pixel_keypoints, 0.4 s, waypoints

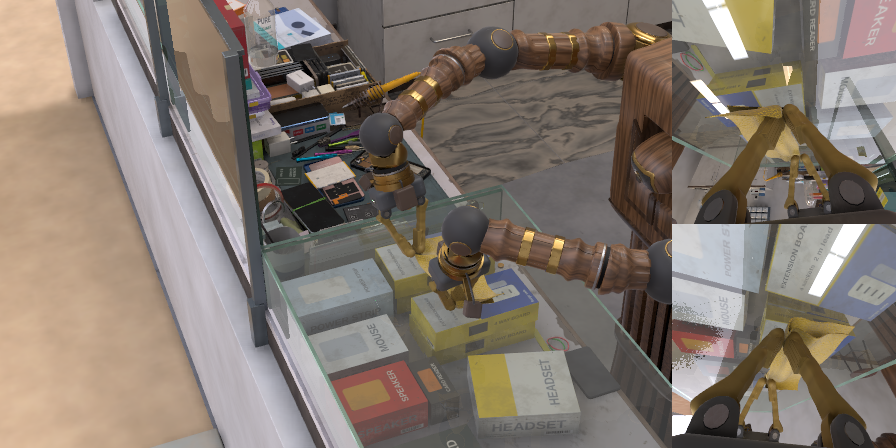R 132 40 1924, 27 90 35, 91 -36 22, 2. L 190 120 1814, 0 53 85, -91 36 -23, 1. Camera 1365, -5 -79 -61

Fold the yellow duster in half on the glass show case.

R560433498571531498579527498 L624547498610607498620602498
